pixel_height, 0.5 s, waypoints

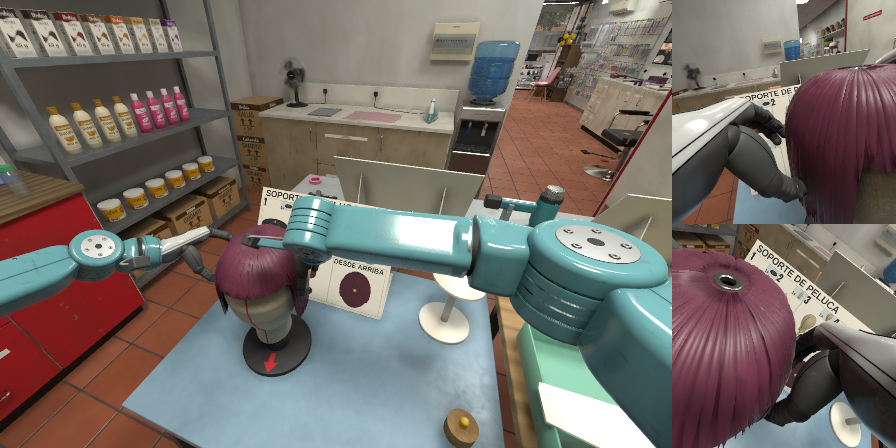R -62 396 400, -20 98 0, 21 4 98, 60, tips 10 9 124, 20 83 125, 4 84 125. L -229 399 443, 65 76 6, -25 29 -93, 61, tips 10 -8 124, 20 -85 125, 4 -83 125. Base. Head 6 34. Camera 634, 0 56 83, 100 0 0

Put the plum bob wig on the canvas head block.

R304278231500500501499t505502500i501500500m500500500 L232266227500501499497t506497501i501501500m500500500 B500500500 E500501
